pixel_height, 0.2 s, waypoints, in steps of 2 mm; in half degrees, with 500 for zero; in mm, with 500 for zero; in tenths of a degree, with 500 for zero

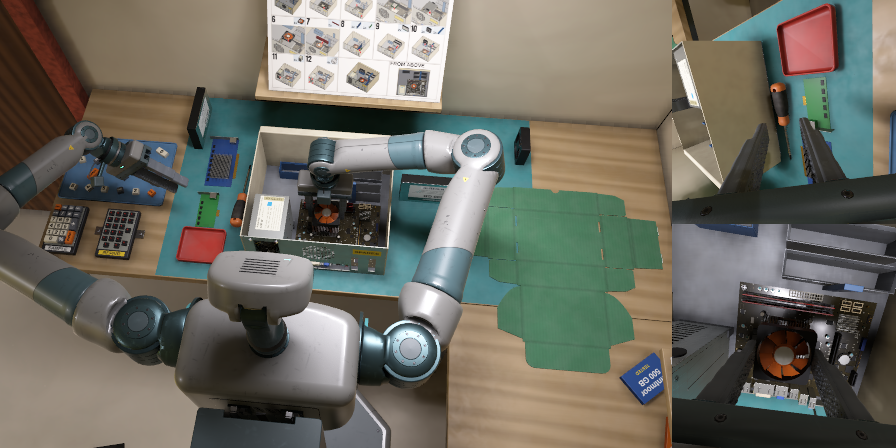R -41 1453 772, -1 100 0, 100 1 -10, 69. L -423 1408 831, 70 71 -7, -70 71 7, 40. Base. Camera 2401, -1 89 45, 100 1 0

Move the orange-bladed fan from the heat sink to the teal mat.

R330201505500500500490 L177184496 B500500500
